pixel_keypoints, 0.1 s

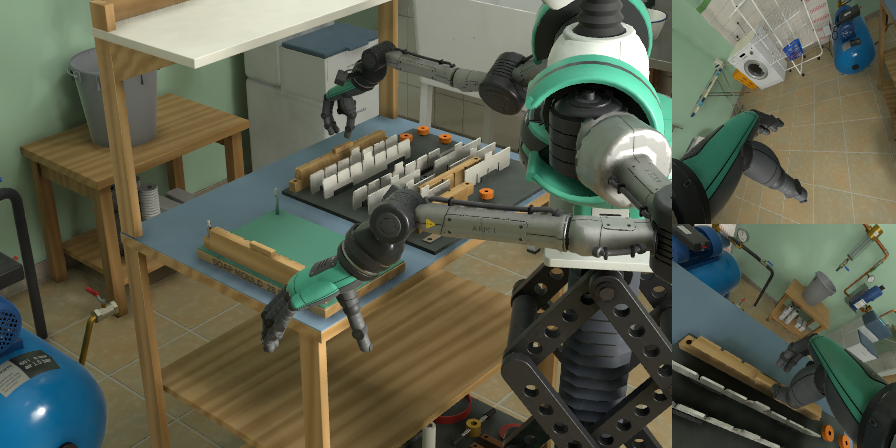R 10 -212 2400, 2 89 46, -73 -30 61, 26, tips 15 27 125, 24 67 126, 6 68 126, -10 40 66, -21 39 60. L -21 147 1361, 3 88 47, 98 8 -20, 96, tips 15 12 123, 21 -106 124, 4 -106 125, -13 -107 122, -28 -104 102. Base. Camera 1833, -3 -88 -47

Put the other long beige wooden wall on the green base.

R503287501512366500495357502t500500500r500500500l500500500 L480548500 B500500500
